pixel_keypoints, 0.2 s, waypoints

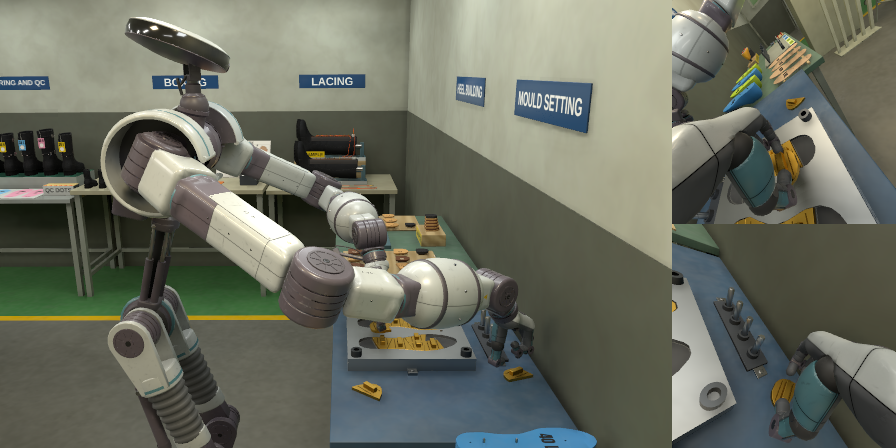R 425 337 1384, -1 96 27, 83 -14 54, 26, tips 24 26 133, 25 91 135, 9 54 93. L 118 272 1515, 14 95 28, -14 -26 95, 16, tips 24 -33 133, 26 -84 135, 8 -56 78. Base. Camera 1547, -1 -97 -26

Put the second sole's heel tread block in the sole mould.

R682644499670715498686707499t500500499i501501500m500500500 L529594482534654477535660486t502485494i503516493m500501501 B500500500
